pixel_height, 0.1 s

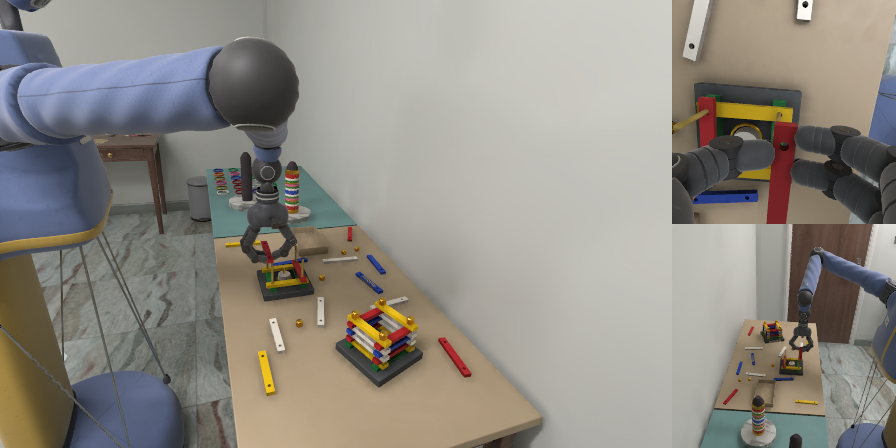R -164 525 942, 0 100 1, -94 0 -34, 14, tips 0 -19 158, 15 18 160, -15 17 159. Base. Camera 644, 2 40 92, 100 -5 0

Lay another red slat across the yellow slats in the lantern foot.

R271258116500499500486t500504498i500496499m500496499 B500500500
